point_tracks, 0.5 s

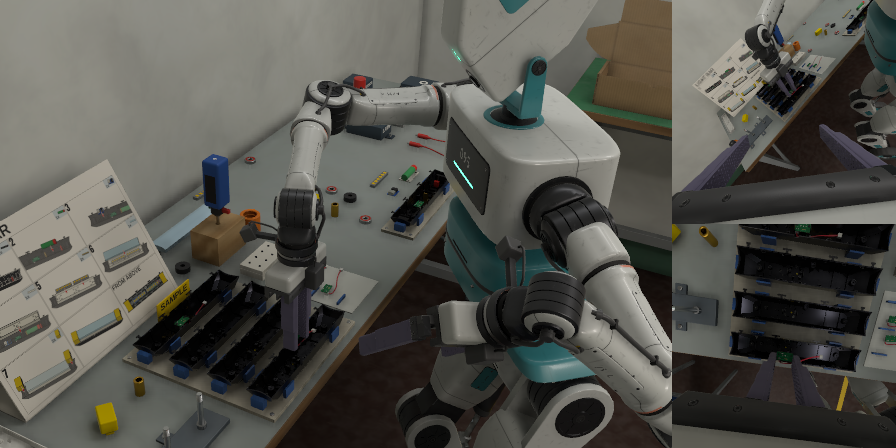R -70 196 1464, -3 85 52, 46 -45 77, 29. L 99 164 1127, -55 29 79, 83 10 54, 128. Base. Camera 1009, 3 -85 -52
0: (295.4, 278.8, 1.402)
1: (288.2, 343.0, 1.446)
2: (302.0, 327.5, 1.483)
10: (468.5, 327.9, 1.033)
11: (450.5, 345.7, 1.168)
12: (363.7, 343.6, 1.087)
base: (0.000, 0.000, 0.000)

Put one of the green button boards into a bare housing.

0: (295.3, 298.7, 1.423)
1: (288.7, 360.9, 1.467)
2: (301.4, 346.1, 1.502)
10: (468.3, 328.0, 1.033)
11: (450.3, 345.7, 1.168)
12: (363.5, 343.7, 1.087)
